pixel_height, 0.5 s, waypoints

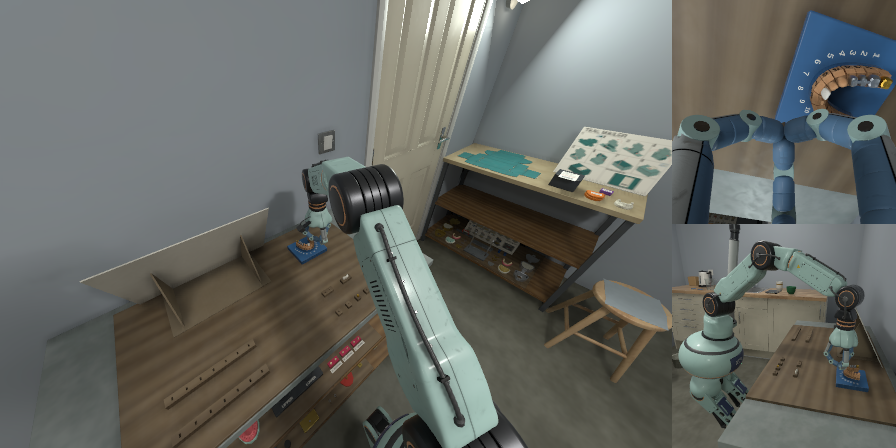R -61 568 628, 1 100 -2, -43 2 90, 3, tips 0 -9 133, 8 5 133, -9 5 132. Base. Camera 650, 0 61 79, 100 0 0

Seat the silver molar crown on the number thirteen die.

R310233081501460500497t500501499i499500500m502499499 B500500500
